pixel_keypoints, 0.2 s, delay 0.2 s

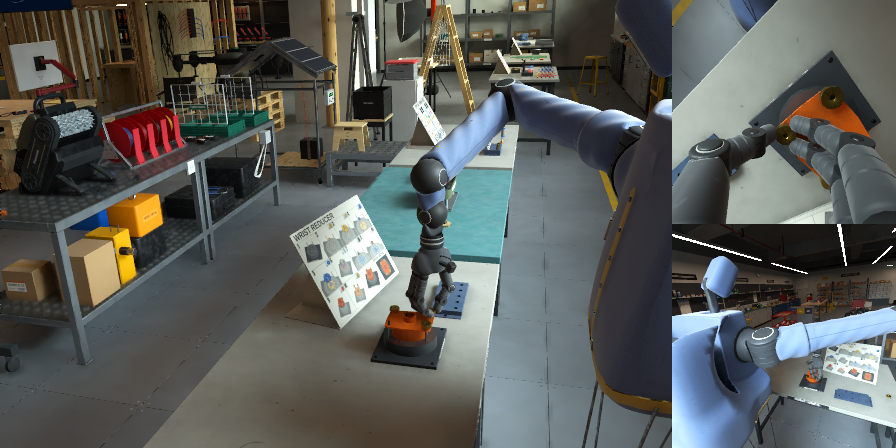R 253 222 1638, 4 94 33, -88 20 -44, 14, tips 0 -20 176, 15 16 177, -15 18 178. Base. Camera 871, -5 -94 -33

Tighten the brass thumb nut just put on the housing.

R594561499597623493589622505t500508497i500497499m500493497 B500500500
